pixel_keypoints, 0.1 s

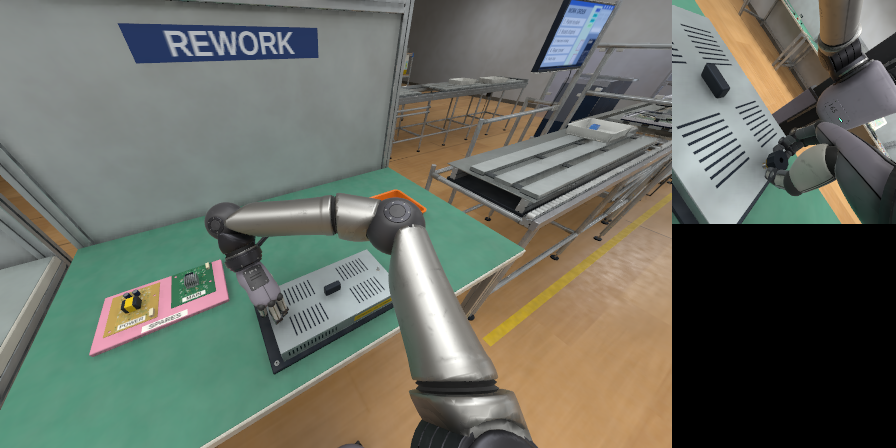R -126 175 462, 0 78 63, 62 49 -61, 17, tips 12 25 104, 20 55 105, 5 55 104, -9 36 47. Base. Camera 1306, 0 -77 -63

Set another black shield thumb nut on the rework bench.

R419569480431619475435632492t501517494i498492498m500492497r500500500 B500500500
